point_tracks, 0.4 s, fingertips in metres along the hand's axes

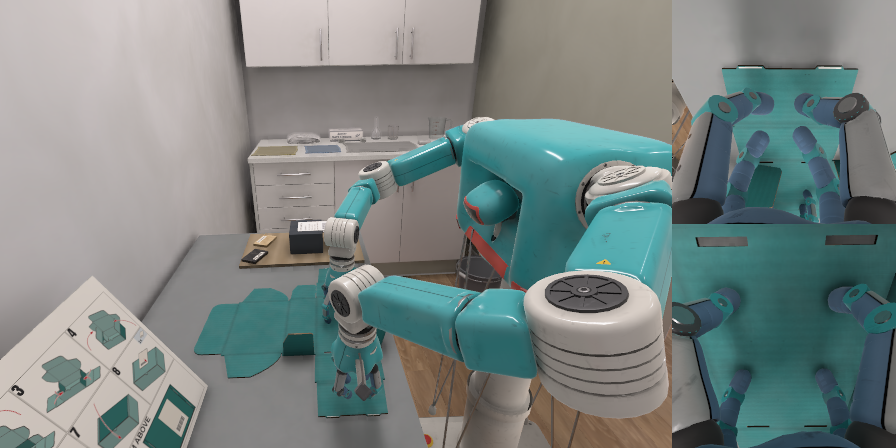R 17 217 907, 2 92 39, 73 26 -64, 85, tips 0 -49 123, 50 0 123, 0 49 123, -51 0 123. L 35 286 637, 1 86 51, -67 38 -63, 33, tips 0 20 123, 20 0 123, 0 -27 123, -20 0 123. Base. Camera 1374, -1 -92 -40
0: (341.2, 267.3, 0.860)
1: (326.9, 300.2, 0.941)
2: (357.4, 317.2, 0.874)
3 thumb: (0.000, -0.049, 0.123)
4 index: (0.050, 0.000, 0.123)
5 middle: (0.000, 0.049, 0.123)
6 ring: (-0.051, 0.000, 0.123)
10: (356.2, 336.3, 0.576)
11: (344.9, 393.6, 0.620)
12: (364.0, 373.7, 0.654)
13 thumb: (0.000, 0.020, 0.123)
14 index: (0.020, 0.000, 0.123)
15 middle: (0.000, -0.027, 0.123)
16 ring: (-0.020, 0.000, 0.123)
base: (0.000, 0.000, 0.000)

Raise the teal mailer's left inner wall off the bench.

0: (342.0, 272.0, 0.866)
1: (327.0, 303.9, 0.947)
2: (358.2, 321.9, 0.879)
4 index: (0.045, 0.000, 0.124)
5 middle: (0.000, 0.052, 0.124)
6 ring: (-0.048, 0.000, 0.124)
10: (354.0, 357.3, 0.563)
11: (343.8, 408.9, 0.616)
12: (360.6, 390.1, 0.645)
13 thumb: (0.000, 0.019, 0.123)
15 middle: (0.000, -0.020, 0.124)
16 ring: (-0.020, 0.000, 0.124)
